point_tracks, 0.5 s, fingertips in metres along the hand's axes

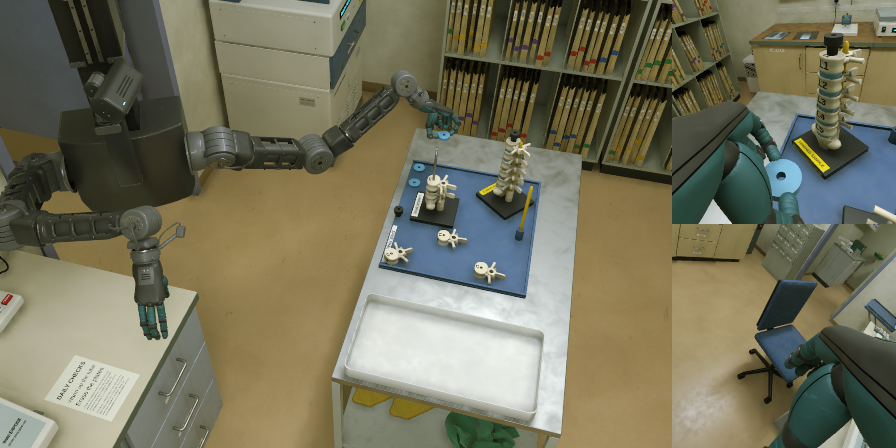R -397 207 1579, 5 71 71, 9 70 -71, 96, tips 15 -12 123, 21 106 124, 4 106 125, -13 107 122. L 345 -273 2183, 17 93 34, -95 24 -20, 21, tips 17 -22 107, 17 -71 108, 6 -45 64, -10 -43 56. Base. Camera 1604, -2 -69 -72
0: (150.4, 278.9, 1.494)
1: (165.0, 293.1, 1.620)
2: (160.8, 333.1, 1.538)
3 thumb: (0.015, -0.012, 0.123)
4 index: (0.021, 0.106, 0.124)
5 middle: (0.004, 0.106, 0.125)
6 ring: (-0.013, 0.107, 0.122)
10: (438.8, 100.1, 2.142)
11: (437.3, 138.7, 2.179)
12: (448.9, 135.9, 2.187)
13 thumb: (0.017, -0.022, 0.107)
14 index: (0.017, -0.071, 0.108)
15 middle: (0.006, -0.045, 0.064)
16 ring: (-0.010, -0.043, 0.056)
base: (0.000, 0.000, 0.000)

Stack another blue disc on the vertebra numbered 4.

0: (150.3, 278.9, 1.494)
1: (164.9, 293.1, 1.620)
2: (160.7, 333.0, 1.538)
10: (448.2, 95.7, 2.039)
11: (445.1, 135.9, 2.076)
12: (453.4, 135.1, 2.078)
13 thumb: (0.017, -0.025, 0.105)
14 index: (0.018, -0.067, 0.107)
15 middle: (0.006, -0.044, 0.064)
16 ring: (-0.010, -0.043, 0.057)
